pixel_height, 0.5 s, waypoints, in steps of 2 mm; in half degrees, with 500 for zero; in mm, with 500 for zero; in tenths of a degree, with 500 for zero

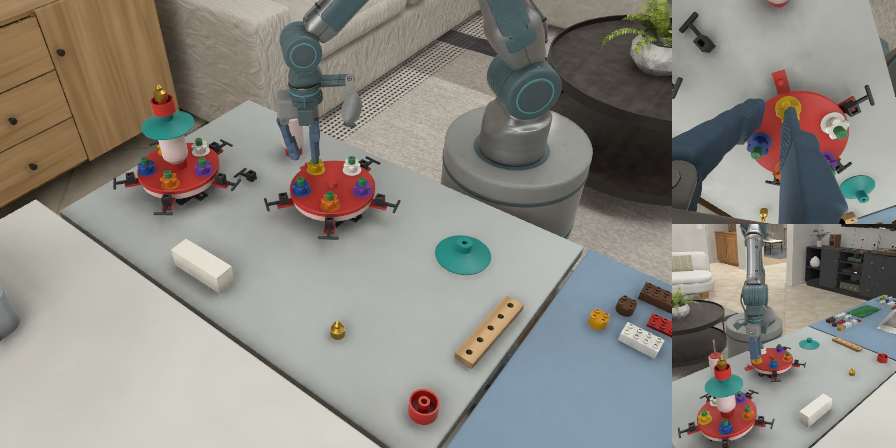R -78 783 1100, 2 100 0, 100 -2 0, 25. Base. Camera 1640, -2 67 74, 100 3 0

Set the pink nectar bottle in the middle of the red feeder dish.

R307114455500500499539 B500500500
